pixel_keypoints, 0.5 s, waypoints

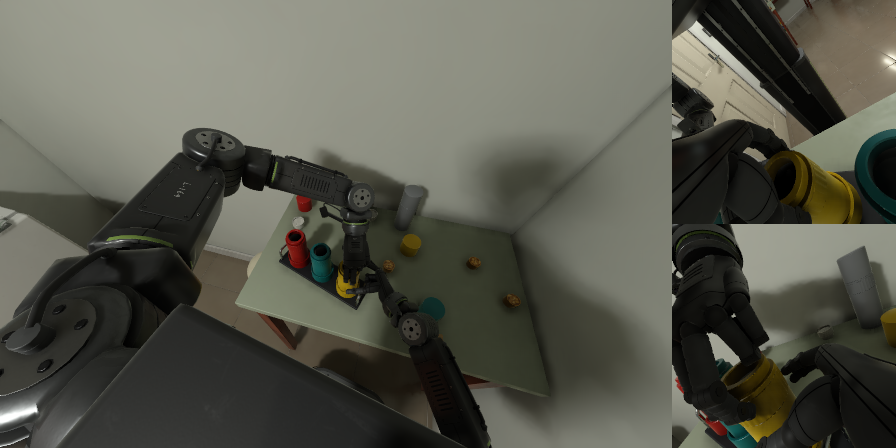R 52 146 620, -89 -2 46, 32 -74 59, 77, tips 13 -6 105, 20 84 105, 5 84 105, -8 34 54, -18 33 48. L 35 120 599, 0 62 78, -1 -78 62, 51, tips 10 -7 105, 21 -70 105, 6 -71 105, -8 -36 47, -18 -35 43. Base. Head 23 52. Camera 674, 0 -62 -78

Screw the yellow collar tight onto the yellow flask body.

R581590460531603466538559461t500500500i500500500m500499500r500500500l500500502 L514529499511552491513580507t506461489i497520496m499519495r500500500l500500500 B500500500
